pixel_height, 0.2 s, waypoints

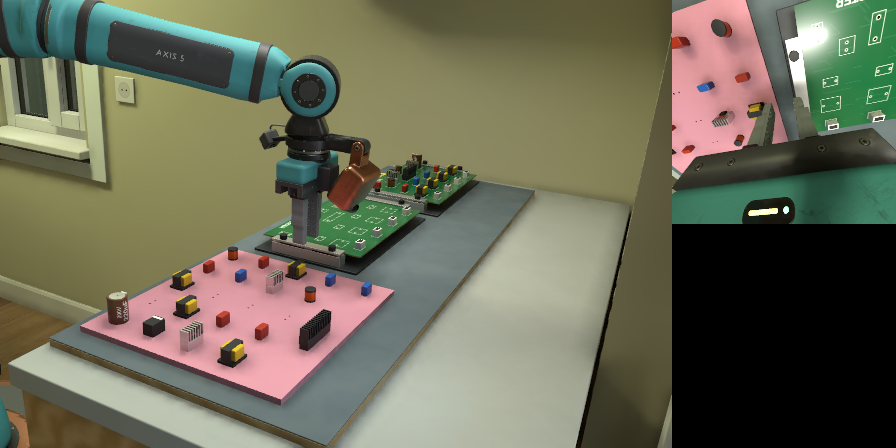R -29 338 911, 0 100 0, 46 0 89, 28. Camera 409, 2 33 94, 100 -5 0

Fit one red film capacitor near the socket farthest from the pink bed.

R269238065500500500500
